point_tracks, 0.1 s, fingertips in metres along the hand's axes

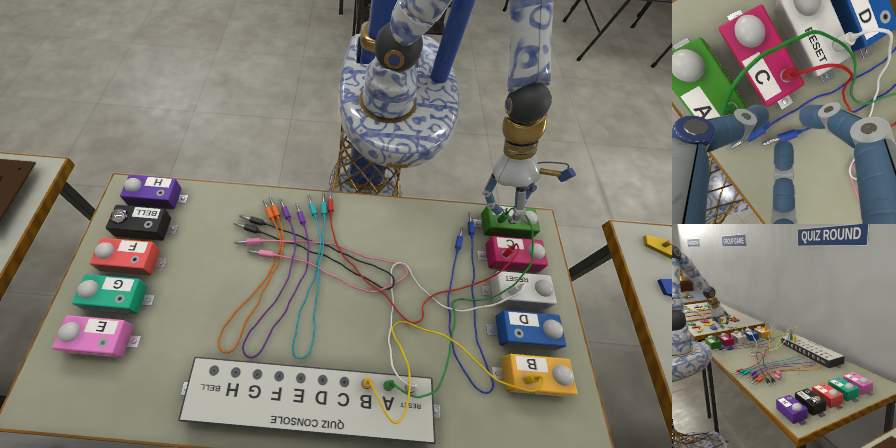R 390 -28 813, 17 77 62, -89 39 -24, 30, tips 0 -23 146, 20 12 146, -20 11 146. Base. Camera 844, 3 -49 -87
0: (516.3, 164.1, 0.739)
1: (517.2, 206.2, 0.819)
2: (500.0, 214.7, 0.807)
3 thumb: (0.000, -0.023, 0.146)
4 index: (0.020, 0.012, 0.146)
5 middle: (-0.020, 0.011, 0.146)
base: (0.000, 0.000, 0.000)

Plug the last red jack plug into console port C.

0: (518.5, 162.9, 0.732)
1: (513.6, 202.1, 0.823)
2: (496.0, 210.4, 0.811)
4 index: (0.020, 0.011, 0.147)
5 middle: (-0.020, 0.012, 0.146)
